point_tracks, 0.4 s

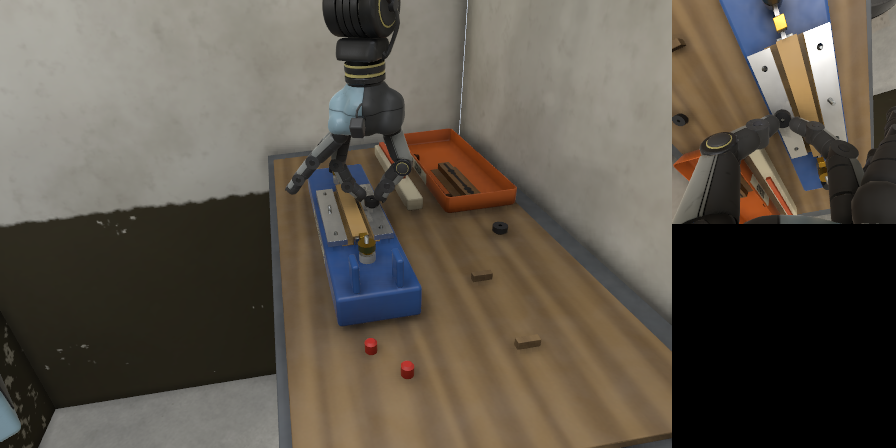R 57 -59 775, 8 86 51, -97 -6 25, 12, tips 0 -18 175, 30 124 157, 0 17 178, -30 125 157. Camera 455, -7 -86 -50
0: (366.0, 117.3, 0.714)
1: (378.8, 188.1, 0.771)
2: (359.8, 187.3, 0.779)
3: (0.000, -0.018, 0.175)
4: (0.030, 0.124, 0.157)
5: (0.000, 0.017, 0.178)
6: (-0.030, 0.125, 0.157)

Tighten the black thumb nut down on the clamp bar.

0: (366.8, 119.7, 0.716)
1: (374.9, 193.4, 0.765)
2: (364.4, 186.1, 0.790)
3: (0.000, -0.020, 0.176)
4: (0.030, 0.125, 0.157)
5: (0.000, 0.016, 0.178)
